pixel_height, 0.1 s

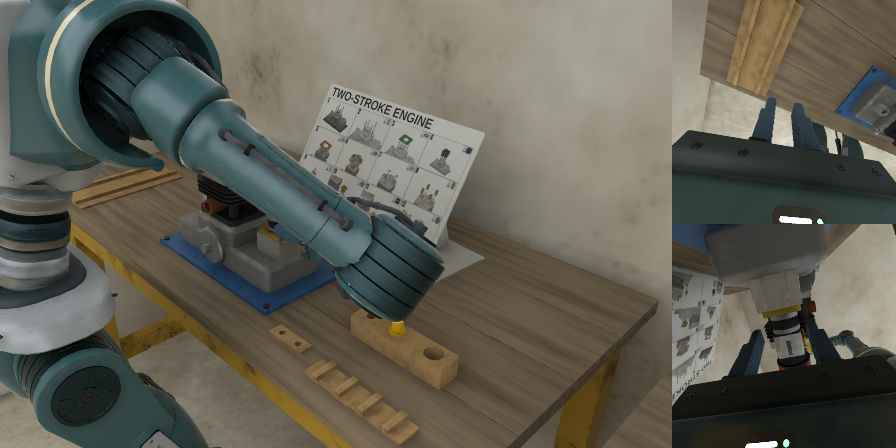R -68 488 929, -67 21 71, -73 0 -69, 54. L -483 357 1319, 1 100 0, 83 -1 -56, 22. Base. Camera 619, 0 46 89, 100 0 0

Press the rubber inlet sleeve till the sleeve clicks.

R291223129 L111086261
